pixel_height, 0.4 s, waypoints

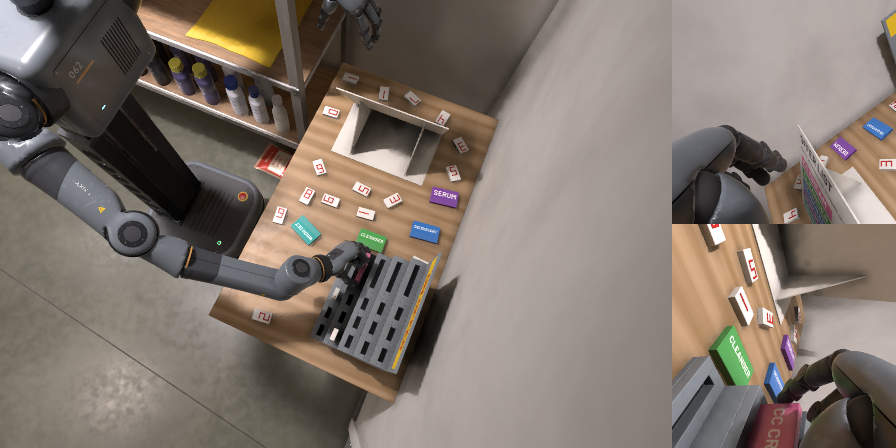R 67 1054 225, 61 75 -26, 48 -9 87, 53, tips 17 0 124, 28 94 125, 6 45 63, -14 43 56. L 22 715 671, 0 100 0, -93 0 37, 96, tips 17 13 122, 29 -106 123, 6 -107 125, -18 -107 121. Base. Camera 1145, 0 95 31, 100 0 0

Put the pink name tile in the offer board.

R355257102500501495505t500497500i500503500m500500500r500500500 L345031431
